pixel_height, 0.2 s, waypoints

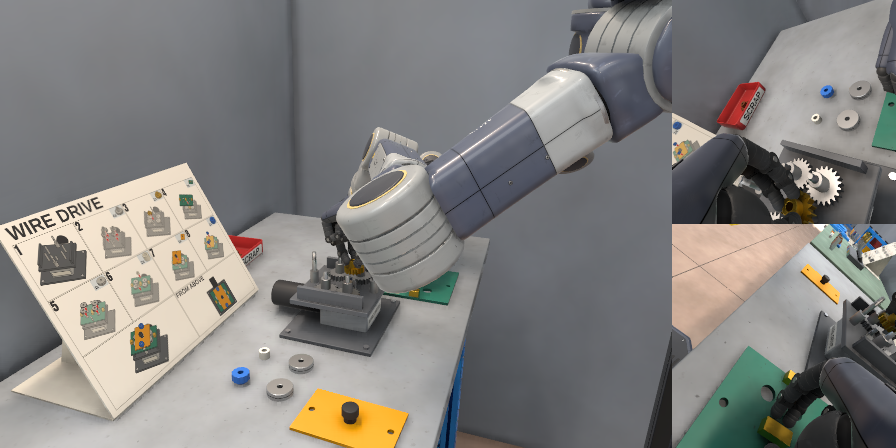R 185 463 1005, -1 100 -3, -36 -3 -93, 22, tips 15 29 124, 23 66 125, 6 65 125, -10 40 66, -22 39 59. L 33 357 842, 0 100 -1, 52 -1 -86, 8, tips 14 -36 123, 24 -59 125, 6 -58 124, -10 -42 56, -22 -42 51. Base. Camera 486, 0 33 94, 100 0 0

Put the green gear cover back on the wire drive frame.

R421273023500500500499t500500500m500500500r500500500l500500499 L353261124500500501492t502483493i498509496m500508496r500500500l500500500 B500500500
